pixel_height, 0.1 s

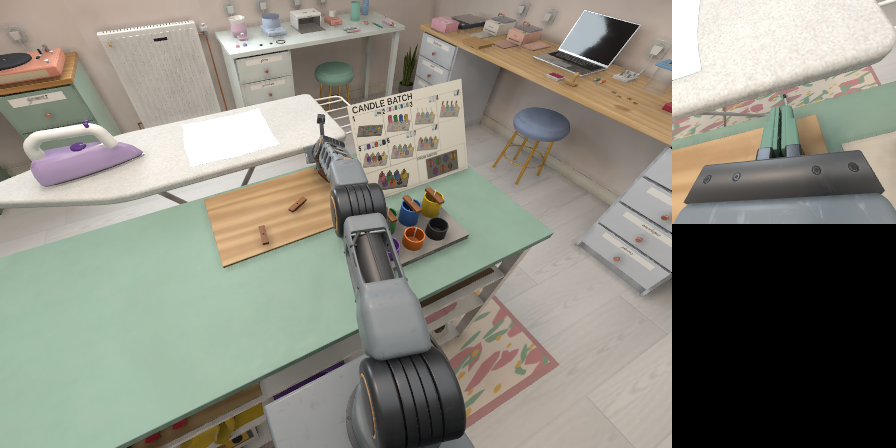R -69 612 873, -27 59 76, 94 0 33, 1. Base. Head -26 48. Camera 687, 0 74 67, 100 0 0

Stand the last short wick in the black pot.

R315150087500500500499 B500500500
